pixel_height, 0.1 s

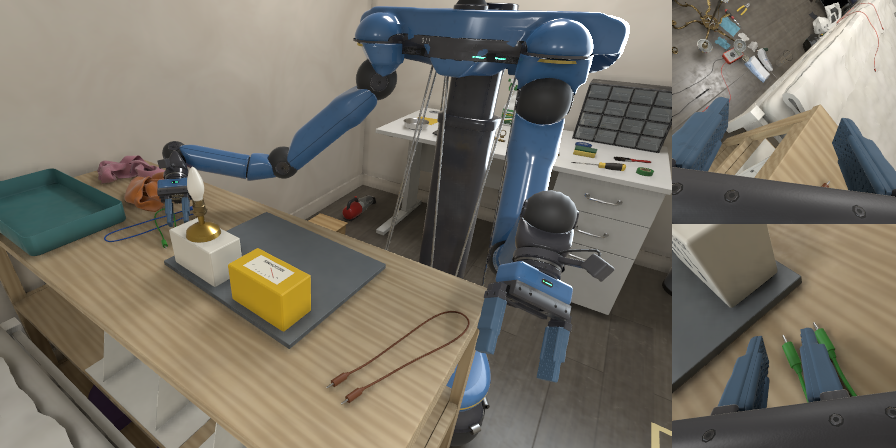R -424 531 947, 20 57 -79, -97 0 -25, 31. L 255 416 375, -35 62 -71, -90 -44 6, 94. Base. Camera 590, 1 49 87, 100 -2 0

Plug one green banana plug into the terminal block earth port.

R177227036504491501500 L517357173 B500500500
